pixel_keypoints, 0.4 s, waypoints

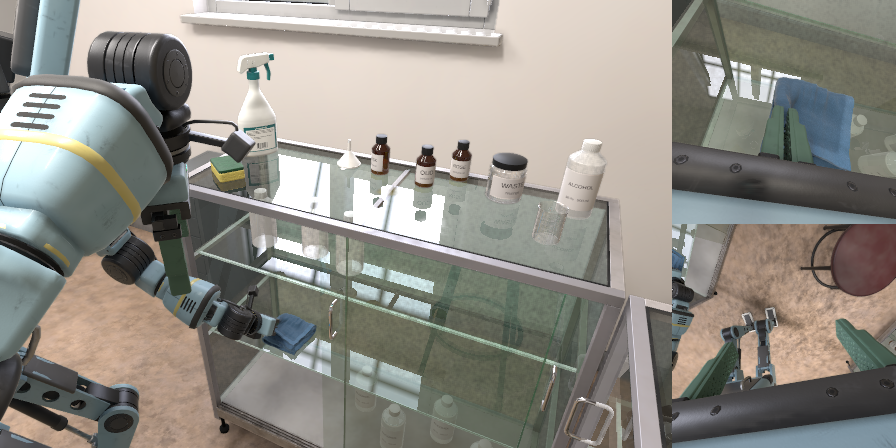R -184 34 548, 0 86 51, 28 49 -83, 110. L -186 290 1387, 36 18 92, 89 22 -39, 4. Camera 1453, 0 -86 -50

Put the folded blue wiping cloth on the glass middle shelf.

R325400500 L415647495439647496435645494
